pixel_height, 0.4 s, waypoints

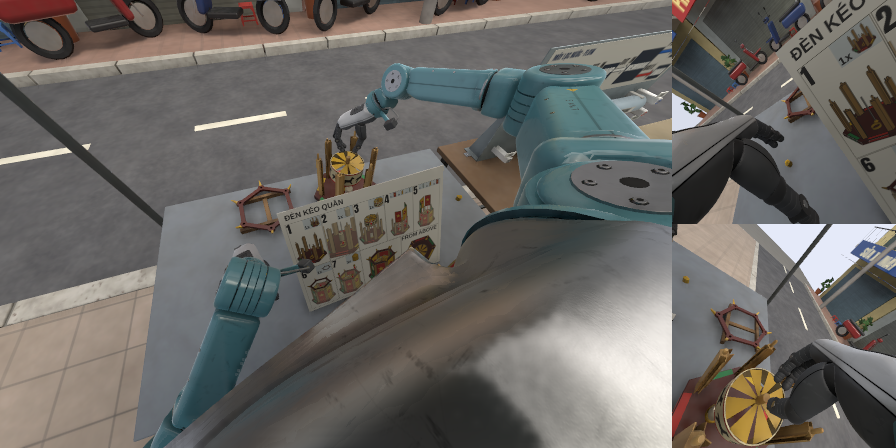R 40 440 573, -2 100 3, -96 -2 27, 21, tips 15 29 124, 24 65 125, 6 65 125. L -168 488 187, 0 100 0, 62 0 -79, 96, tips 15 12 123, 21 -106 124, 4 -106 125. Base. Head -38 56. Camera 646, 0 83 55, 100 0 0

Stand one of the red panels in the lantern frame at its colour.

R348145212500500500501t500500500i500500500m500500500 L259272163500502500500
